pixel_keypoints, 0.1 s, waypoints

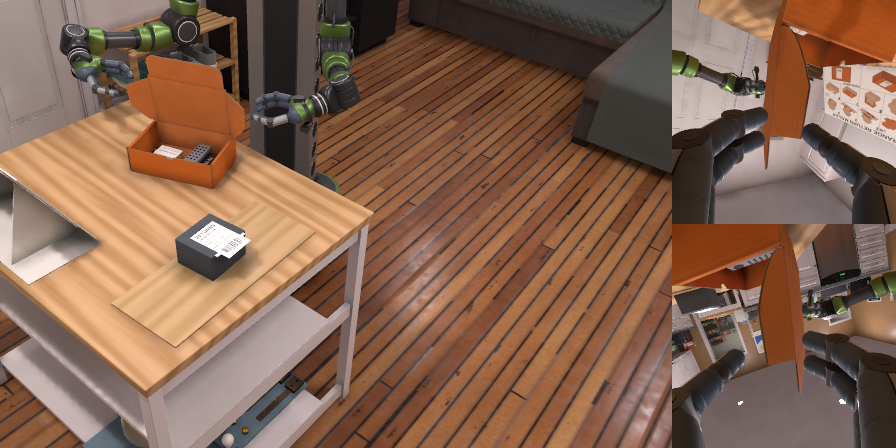R -592 -391 1804, 90 41 -17, 43 -68 59, 50, tips 0 -43 146, 12 24 147, -12 24 147. L -206 -303 1734, -98 0 17, -12 75 -65, 30, tips 0 25 146, 12 -22 147, -12 -24 147. Base. Camera 1051, 6 -78 -63

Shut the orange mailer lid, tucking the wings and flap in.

R252270498280303498294285496t500500500i500495500m500495500 L465331499420341500423326497t500495500i500506500m500505500 B500500500
